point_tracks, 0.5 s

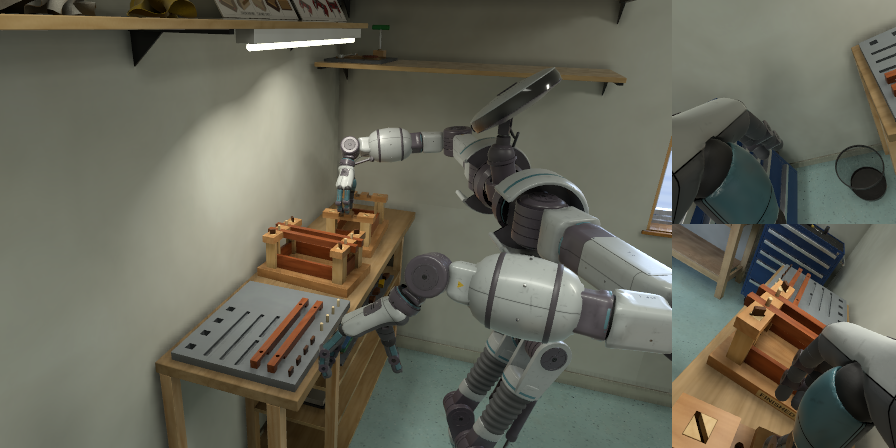R 48 -70 2110, 4 94 35, -35 34 -87, 40, tips 21 27 153, 30 87 155, 6 87 155. L 54 290 1044, -2 93 37, 100 2 2, 119, tips 22 14 152, 30 -130 154, 6 -130 154. Base. Camera 920, 2 -93 -37
0: (345.7, 178.3, 2.068)
1: (348.9, 204.0, 2.136)
2: (344.2, 208.5, 2.084)
3: (0.021, 0.027, 0.153)
4: (0.030, 0.087, 0.155)
5: (0.006, 0.087, 0.155)
10: (363.8, 313.9, 1.000)
11: (394.9, 364.6, 1.046)
12: (327.4, 364.0, 1.042)
13: (0.022, 0.014, 0.152)
14: (0.030, -0.130, 0.154)
15: (0.006, -0.130, 0.154)
base: (0.000, 0.000, 0.000)

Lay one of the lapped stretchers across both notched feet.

0: (339.3, 184.6, 1.949)
1: (343.9, 212.3, 2.010)
2: (335.9, 216.1, 1.970)
3: (0.021, 0.031, 0.153)
4: (0.030, 0.084, 0.155)
5: (0.006, 0.084, 0.154)
10: (363.7, 314.3, 1.000)
11: (394.9, 365.0, 1.046)
12: (327.3, 364.5, 1.042)
